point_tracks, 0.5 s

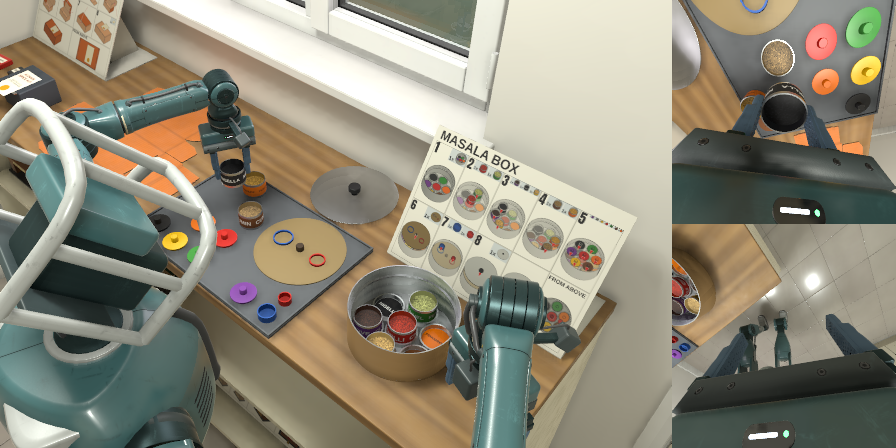R 184 239 830, 0 73 69, 43 62 -65, 110. L -229 -120 1440, 1 72 69, -95 22 -22, 55. Base. Camera 1035, 0 -73 -69
0: (495.1, 355.3, 0.748)
1: (451.3, 371.3, 0.873)
2: (510.4, 453.8, 0.788)
10: (224.7, 124.1, 1.357)
11: (214.6, 172.4, 1.432)
12: (248.0, 165.6, 1.448)
base: (0.000, 0.000, 0.000)

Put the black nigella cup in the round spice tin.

0: (495.3, 355.5, 0.748)
1: (451.4, 371.4, 0.873)
2: (510.5, 453.9, 0.788)
10: (261.2, 132.6, 1.285)
11: (249.9, 182.7, 1.361)
12: (281.9, 176.0, 1.376)
